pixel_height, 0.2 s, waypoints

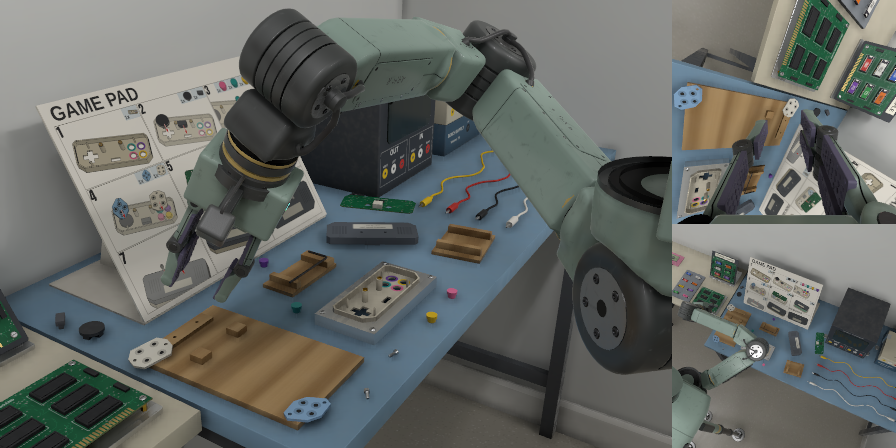R -129 326 614, -41 87 28, -88 -46 14, 39. Base. Camera 487, 0 41 91, 100 0 0

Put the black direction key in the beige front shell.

R176276136510483504500 B500500500
